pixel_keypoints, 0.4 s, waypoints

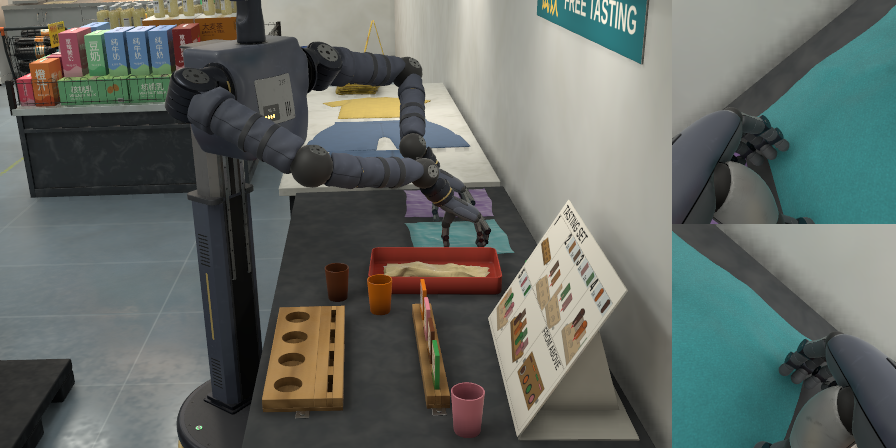R 322 46 2024, 3 92 38, 100 -6 5, 66, tips 15 6 124, 21 87 125, 4 87 125, -12 88 122, -27 88 110. L 319 -22 2208, 4 95 31, -100 2 6, 67, tips 15 -6 125, 21 -88 126, 4 -88 125, -13 -88 122, -28 -90 109. Base. Camera 785, -4 -94 -35

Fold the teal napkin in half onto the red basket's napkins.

R625473504609540504640537504t500501500i500500500m500500500r500500500l500502499 L613432502598495502628493502t500499500i500501500m500500500r500500500l500500500 B500500500
